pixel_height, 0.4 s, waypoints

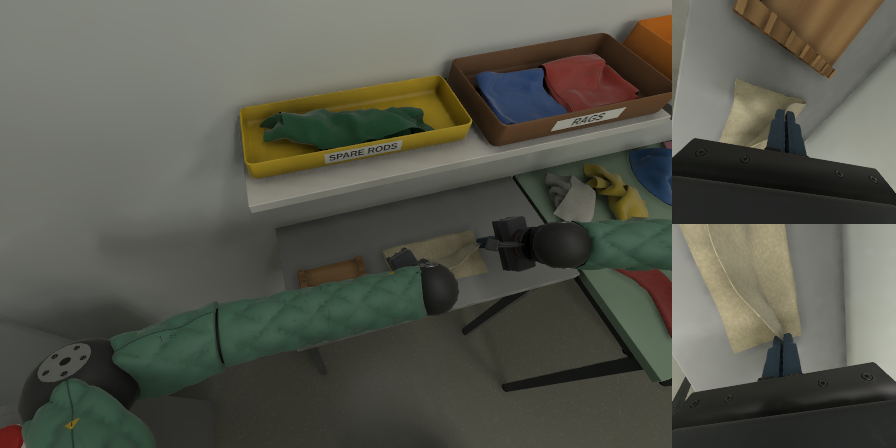R 345 693 367, -25 84 48, -22 -53 82, 2. L 131 691 298, -8 84 53, -51 -49 70, 2. Base. Camera 748, -2 85 52, 100 3 0

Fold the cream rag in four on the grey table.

R484249044510500504499 L401278050509501505498 B500500500
